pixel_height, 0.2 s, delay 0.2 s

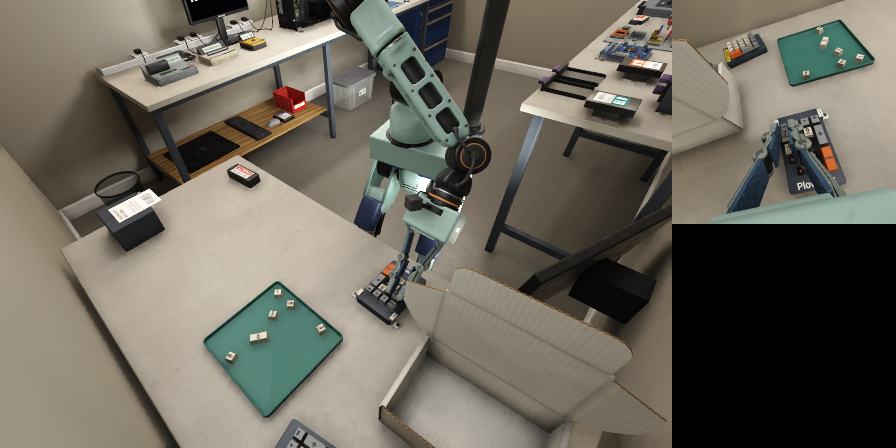R 89 574 398, -46 75 -48, -72 0 69, 14. Base. Camera 642, -5 70 71, 100 7 0

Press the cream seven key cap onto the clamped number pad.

R398291051500500499494 B500500500
